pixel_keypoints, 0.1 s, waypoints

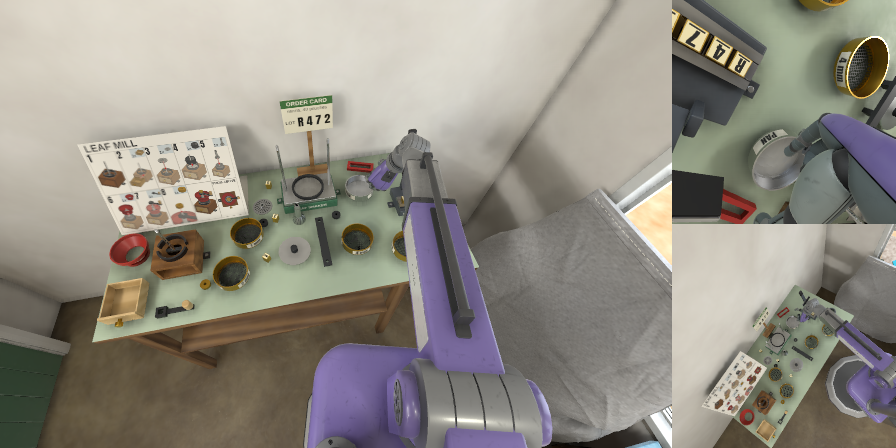R 138 -167 1002, -25 -34 91, -33 91 25, 42, tips 15 6 122, 15 90 122, 6 37 87, -9 31 78, -18 32 70. Base. Camera 842, 0 -55 -83

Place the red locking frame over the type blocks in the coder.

R555433516538406503536437513t500500500i500500500m500499500r500500500l500500500 B501500500
